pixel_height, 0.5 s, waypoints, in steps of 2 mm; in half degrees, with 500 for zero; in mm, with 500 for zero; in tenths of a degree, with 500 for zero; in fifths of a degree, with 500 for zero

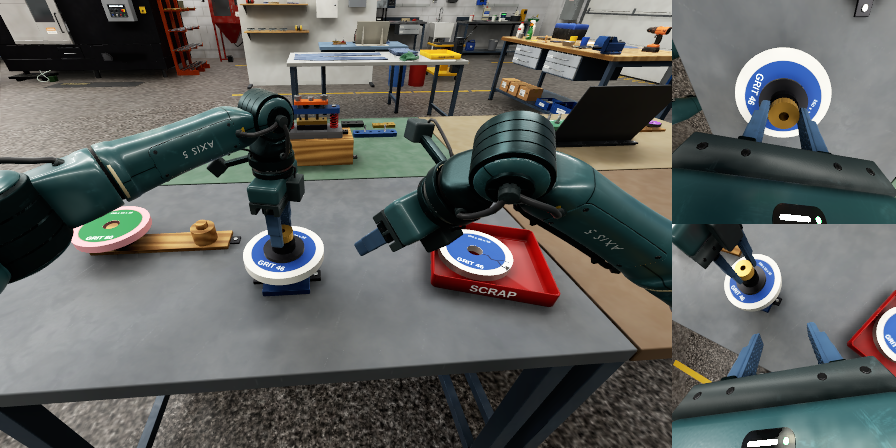R 66 270 342, -40 78 48, 77 0 63, 62. L -99 335 436, 0 100 1, 17 -1 99, 39. Base. Head -4 36. Camera 1314, 0 59 81, 100 0 0

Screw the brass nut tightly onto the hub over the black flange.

R381235522 L280232490499637501461 B500500500 E499500
